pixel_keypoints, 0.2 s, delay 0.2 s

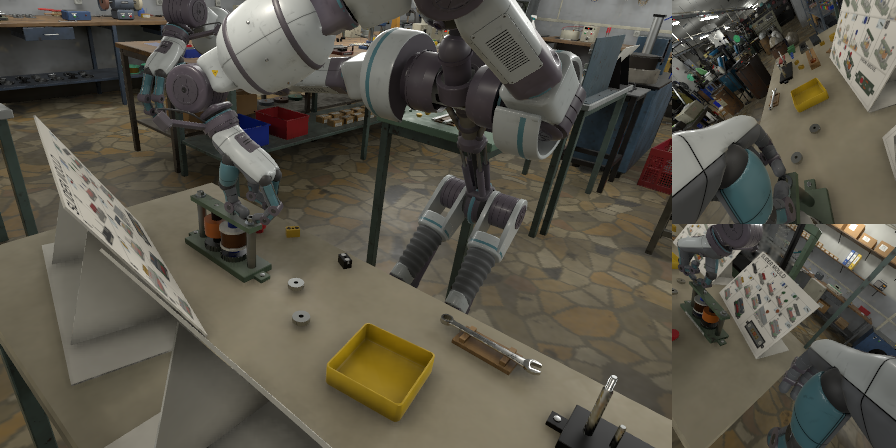R -416 -286 1142, -7 88 47, -37 41 -83, 51, tips 21 22 153, 30 93 155, 6 94 154. L -156 -7 847, -7 88 47, -93 -23 30, 0, tips 24 -43 132, 27 -73 135, 9 -56 78. Base. Camera 514, 7 -88 -47

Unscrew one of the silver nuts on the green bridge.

R329253500342325497325332503t500500500i500500500m500500500 L414402501410491502421496500t501504500i500497500m500500501 B500500500
